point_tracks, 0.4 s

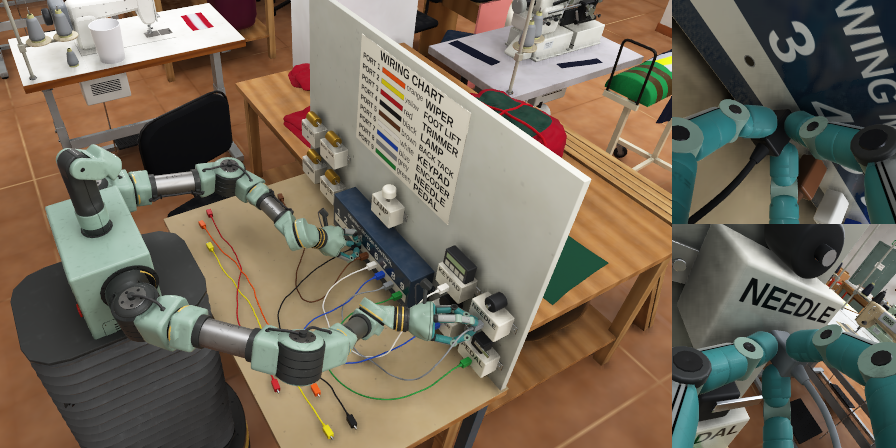R 319 237 1333, 99 7 -8, -11 63 -77, 10, tips 0 -13 147, 13 3 144, -13 2 143. L 58 66 1719, 68 16 71, 52 -79 -33, 9, tips 0 9 146, 14 -5 143, -11 -7 142. Base. Camera 1287, 2 -74 -68
0: (419.7, 319.6, 1.342)
1: (470.7, 319.0, 1.344)
2: (471.7, 329.0, 1.321)
3: (0.000, -0.013, 0.147)
4: (0.013, 0.003, 0.144)
5: (-0.013, 0.002, 0.143)
10: (326.8, 239.3, 1.633)
11: (356.9, 241.0, 1.714)
12: (351.7, 248.5, 1.724)
13: (0.000, 0.009, 0.146)
14: (0.014, -0.005, 0.143)
15: (-0.011, -0.007, 0.142)
base: (0.000, 0.000, 0.000)

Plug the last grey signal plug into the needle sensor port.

0: (420.5, 319.9, 1.343)
1: (471.6, 320.7, 1.341)
2: (472.3, 327.3, 1.326)
3: (0.000, -0.013, 0.146)
4: (-0.009, -0.003, 0.131)
5: (0.009, -0.002, 0.131)
10: (326.7, 239.7, 1.636)
11: (356.0, 242.3, 1.718)
12: (352.5, 247.4, 1.725)
13: (0.000, 0.008, 0.146)
14: (-0.011, 0.002, 0.128)
15: (0.011, 0.000, 0.128)
base: (0.001, 0.000, 0.000)
